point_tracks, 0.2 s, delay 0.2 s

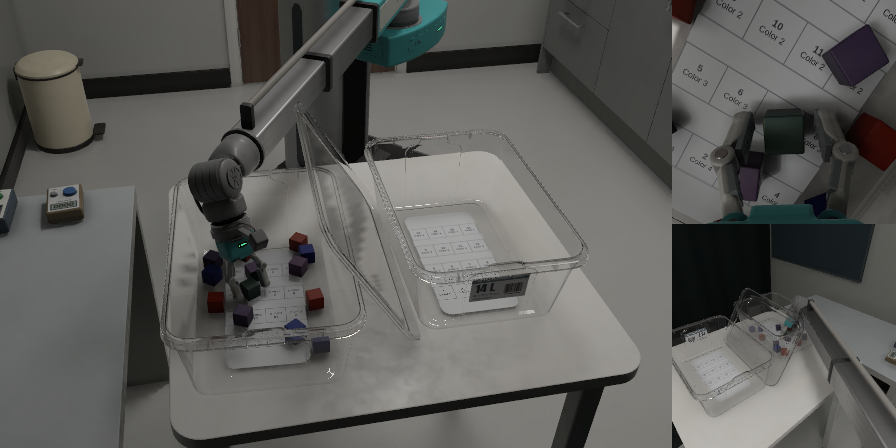R -145 109 1216, 27 92 28, -76 38 -53, 42. Camera 1578, 0 -80 -60
0: (228.7, 222.1, 1.183)
1: (265.1, 279.3, 1.232)
2: (235.2, 294.8, 1.200)

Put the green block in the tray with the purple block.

0: (228.2, 216.8, 1.176)
1: (264.8, 274.6, 1.226)
2: (234.7, 289.9, 1.193)
